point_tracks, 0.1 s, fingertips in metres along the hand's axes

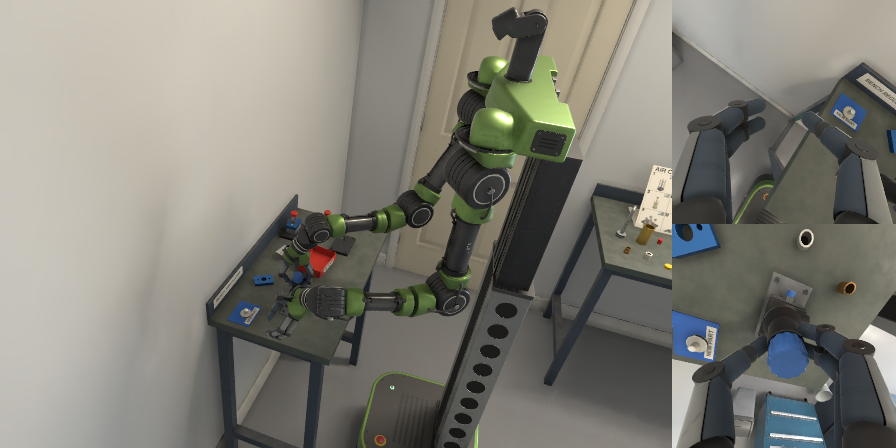R -132 197 1657, -2 81 59, 99 -6 11, 28, tips 0 -23 144, 12 23 146, -12 21 146. L -183 288 1396, -71 60 37, -19 -67 72, 40, tips 0 29 145, 12 -28 147, -12 -28 147. Base. Camera 2094, 9 -81 -57
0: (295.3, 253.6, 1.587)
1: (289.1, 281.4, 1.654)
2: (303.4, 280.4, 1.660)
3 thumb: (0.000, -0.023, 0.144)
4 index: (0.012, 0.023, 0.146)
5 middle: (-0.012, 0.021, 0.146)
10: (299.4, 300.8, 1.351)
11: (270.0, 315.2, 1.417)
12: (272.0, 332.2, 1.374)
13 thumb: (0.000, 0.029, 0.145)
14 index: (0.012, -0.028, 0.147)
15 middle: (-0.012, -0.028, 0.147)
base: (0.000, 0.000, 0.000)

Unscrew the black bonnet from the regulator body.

0: (295.3, 253.5, 1.587)
1: (291.2, 281.2, 1.655)
2: (301.2, 280.5, 1.659)
3 thumb: (0.000, -0.006, 0.137)
4 index: (0.012, 0.009, 0.141)
5 middle: (-0.012, 0.008, 0.141)
10: (299.3, 300.8, 1.351)
11: (269.9, 315.3, 1.417)
12: (271.9, 332.2, 1.374)
14 index: (0.012, -0.028, 0.146)
15 middle: (-0.012, -0.028, 0.146)
